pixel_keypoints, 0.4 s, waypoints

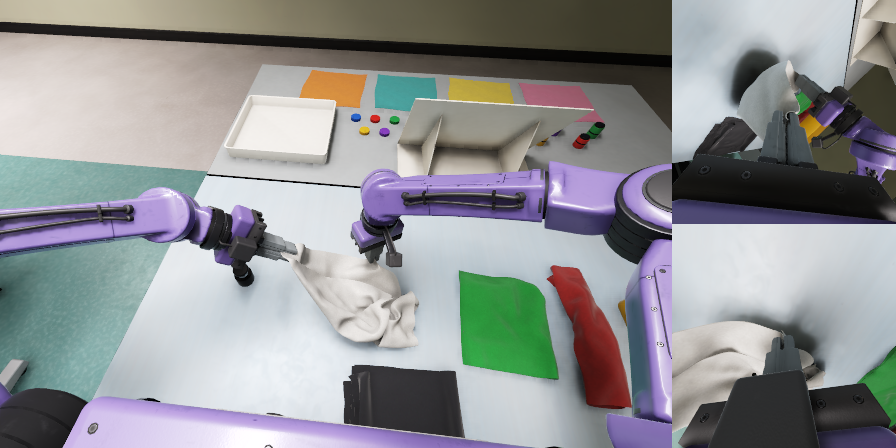R 83 71 681, 0 58 81, 91 -33 24, 3. L -92 52 565, 76 31 57, 53 -80 -27, 6. Base. Head 6 54. Camera 684, 0 -58 -81

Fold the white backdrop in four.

R553464390537520410550515410 L383476459451499462446512462 B500500500 E500500
